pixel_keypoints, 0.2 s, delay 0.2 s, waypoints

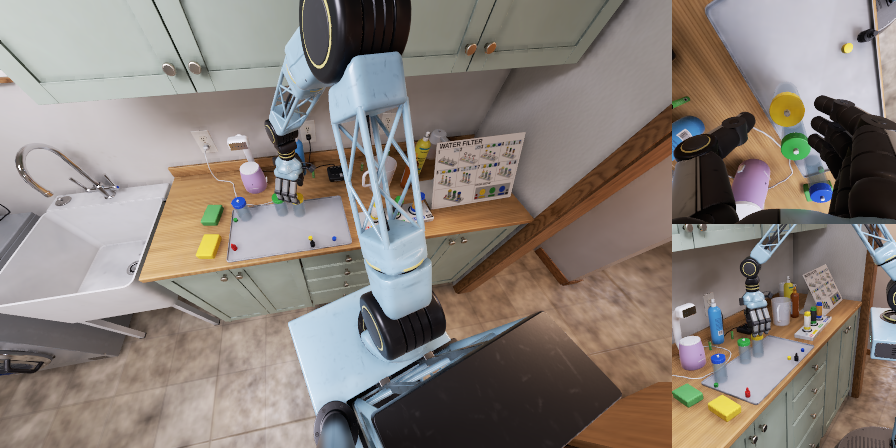R -172 -141 942, 1 58 81, -31 77 -55, 77, tips 0 -52 176, 30 48 178, 0 48 178, -30 48 178. Camera 1733, 0 -58 -81

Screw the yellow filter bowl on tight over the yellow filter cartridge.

R453416502464436505454463498t500500500i500502500m500502500r500502500
